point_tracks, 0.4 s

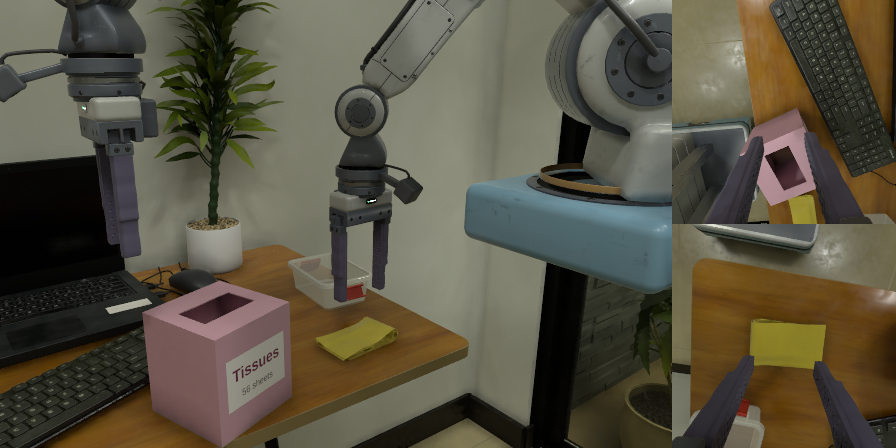R 34 88 779, 0 96 28, -78 17 -60, 60. L -212 14 550, 1 96 27, -57 -22 79, 41. Camera 1134, 0 -96 -27
0: (360.2, 202.6, 0.746)
1: (379.6, 278.5, 0.803)
2: (336.9, 292.2, 0.755)
10: (107.8, 114.4, 0.517)
11: (114.4, 229.6, 0.574)
12: (130.6, 244.3, 0.526)

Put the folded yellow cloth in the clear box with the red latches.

0: (359.9, 211.8, 0.748)
1: (379.4, 286.8, 0.806)
2: (336.8, 301.0, 0.757)
10: (107.7, 114.4, 0.517)
11: (114.4, 229.5, 0.574)
12: (130.6, 244.3, 0.526)
